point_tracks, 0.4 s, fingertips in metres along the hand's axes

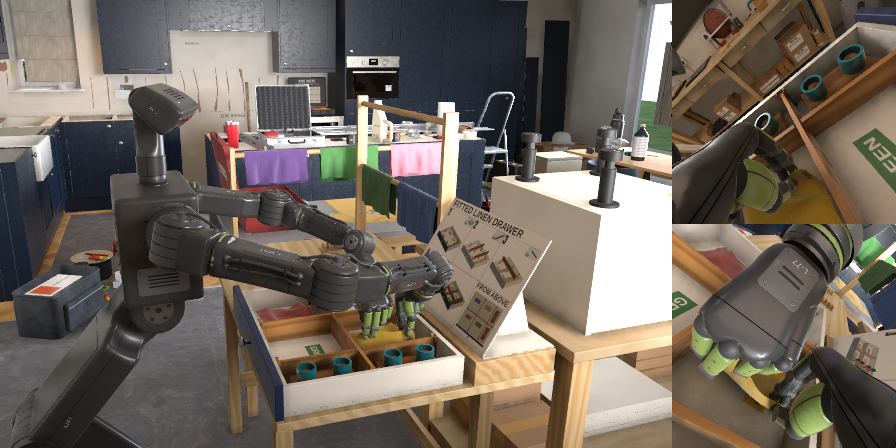R 171 257 1446, 0 95 30, -31 -29 91, 0, tips 16 31 124, 24 45 124, 7 45 125, -10 43 56, -22 42 51. L 78 265 1419, 0 96 27, -32 -25 91, 0, tips 16 -34 124, 24 -50 124, 8 -47 125, -10 -43 56, -22 -42 51. Base. Camera 717, 0 -96 -28
0: (406.4, 282.5, 1.410)
1: (406.1, 329.3, 1.437)
2: (402.7, 325.6, 1.455)
3 thumb: (0.016, 0.031, 0.124)
4 index: (0.024, 0.045, 0.124)
5 middle: (0.007, 0.045, 0.125)
6 ring: (-0.010, 0.043, 0.056)
7 little: (-0.022, 0.042, 0.051)
10: (367.7, 286.3, 1.387)
11: (365.6, 330.9, 1.428)
12: (368.7, 334.4, 1.410)
13 thumb: (0.016, -0.034, 0.124)
14 index: (0.024, -0.050, 0.124)
15 middle: (0.008, -0.047, 0.125)
16 ring: (-0.010, -0.043, 0.056)
17 little: (-0.022, -0.042, 0.051)
base: (0.000, 0.000, 0.000)

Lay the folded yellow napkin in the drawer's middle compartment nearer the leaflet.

0: (408.2, 290.9, 1.403)
1: (407.9, 337.8, 1.430)
2: (404.4, 334.0, 1.448)
3 thumb: (0.017, 0.050, 0.118)
4 index: (0.021, 0.038, 0.121)
5 middle: (0.005, 0.037, 0.120)
7 little: (-0.021, 0.041, 0.051)
10: (369.1, 294.4, 1.381)
11: (367.2, 339.0, 1.422)
12: (370.3, 342.6, 1.404)
13 thumb: (0.018, -0.053, 0.117)
14 index: (0.021, -0.043, 0.121)
15 middle: (0.005, -0.037, 0.119)
17 little: (-0.021, -0.041, 0.052)
